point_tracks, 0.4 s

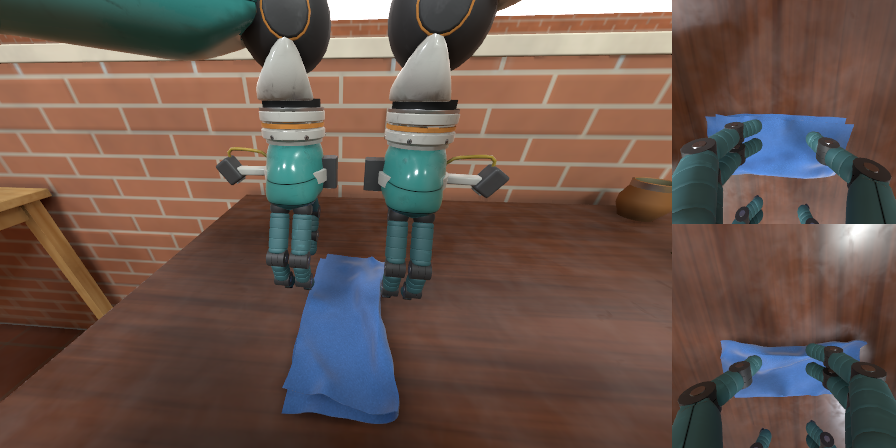R 74 54 278, -1 87 49, -13 49 -87, 48, tips 0 -33 146, 12 32 147, -12 32 147. L -40 47 290, 0 88 48, 13 -48 87, 47, tips 0 33 145, 12 -32 147, -12 -32 147. Base. Head 0 29. Camera 260, 0 -88 -48
0: (410.8, 171.5, 0.220)
1: (391.8, 250.5, 0.308)
2: (397.4, 286.3, 0.249)
3: (0.000, -0.033, 0.146)
4: (0.012, 0.032, 0.147)
5: (-0.012, 0.032, 0.147)
10: (296.1, 166.7, 0.233)
11: (309.6, 244.5, 0.320)
12: (296.6, 276.9, 0.261)
13: (0.000, 0.033, 0.145)
14: (0.012, -0.032, 0.147)
15: (-0.012, -0.032, 0.147)
base: (0.000, 0.000, 0.000)
head: (-0.001, 0.500)

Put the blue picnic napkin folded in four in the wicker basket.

0: (394.9, 190.4, 0.231)
1: (381.0, 261.9, 0.318)
2: (384.0, 298.7, 0.259)
4: (0.012, 0.031, 0.147)
10: (299.3, 185.8, 0.240)
11: (311.7, 256.5, 0.328)
12: (299.5, 290.8, 0.269)
13: (0.000, 0.032, 0.145)
14: (0.012, -0.031, 0.147)
15: (-0.012, -0.031, 0.147)
